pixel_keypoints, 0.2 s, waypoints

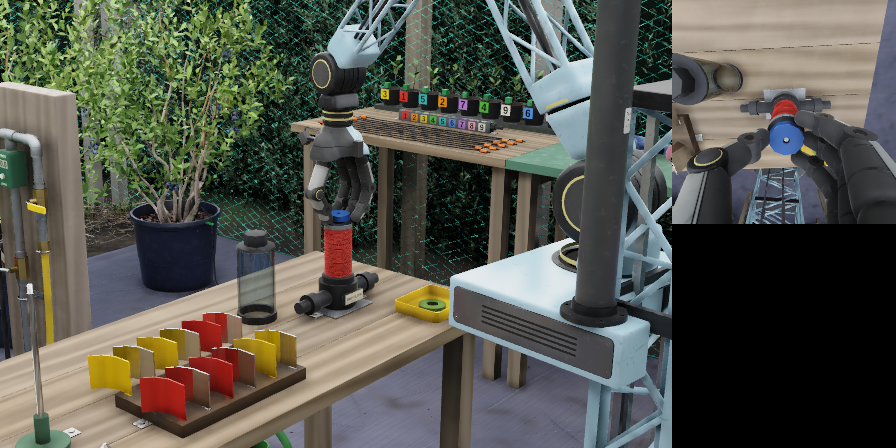R 3 -25 1998, 0 96 28, 72 -19 67, 40, tips 0 -29 175, 30 22 177, 0 33 179, -30 21 177. Camera 745, 0 -96 -28

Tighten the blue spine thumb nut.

R501392500490481507511478494t500511497i500501500m500485497r500500500
